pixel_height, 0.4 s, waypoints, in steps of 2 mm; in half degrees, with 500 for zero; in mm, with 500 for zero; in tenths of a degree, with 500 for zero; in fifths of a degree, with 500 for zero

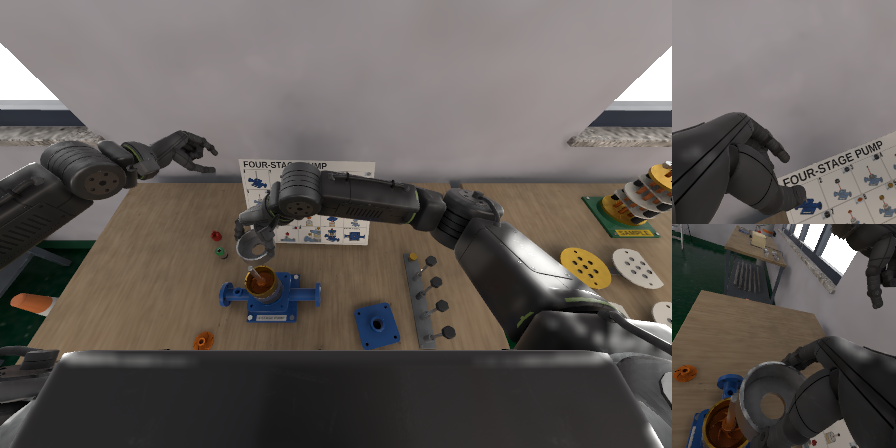R -175 438 228, -17 94 -30, -87 0 50, 74, tips 12 -3 105, 20 84 106, 5 83 106, -9 36 47, -18 35 43. L -279 347 391, 50 81 30, 0 34 -94, 17, tips 13 -19 104, 13 -60 105, 6 -36 62, -8 -34 56, -18 -33 50. Base. Head 0 57. Camera 1538, 0 84 54, 100 0 0

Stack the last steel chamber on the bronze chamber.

R244259548501500501486t502529500i498487502m501484499r500500500l500500500 L211159595500500500501t500500500i500499500m500500500r500500500l501501500 B500500500
